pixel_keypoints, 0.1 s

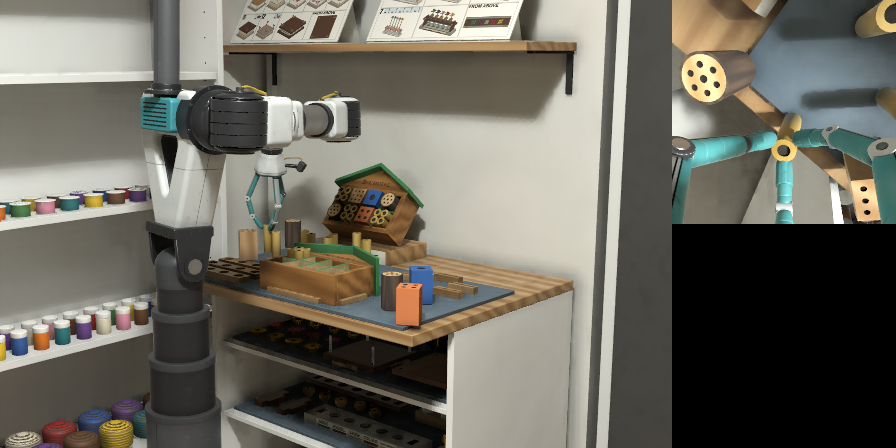R -182 3 2531, -7 94 33, -54 25 -80, 17, tips 0 -14 199, 13 8 199, -14 8 199. Base. Camera 1370, 0 -98 -18

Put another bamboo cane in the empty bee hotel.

R434433500434495497430498502t500510497i487492495m514492495 B500500500
